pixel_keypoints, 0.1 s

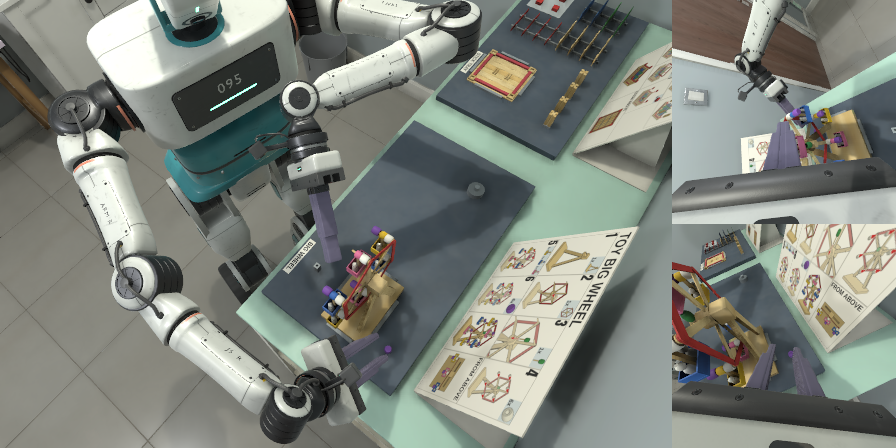R 74 237 835, 56 -11 82, 39 91 -14, 32. L -6 52 749, 21 97 9, -41 1 91, 0. Base. Camera 972, -5 -46 -89

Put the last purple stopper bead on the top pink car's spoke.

R515709539540665542555699530 L497431461502539461510539465 B500500500
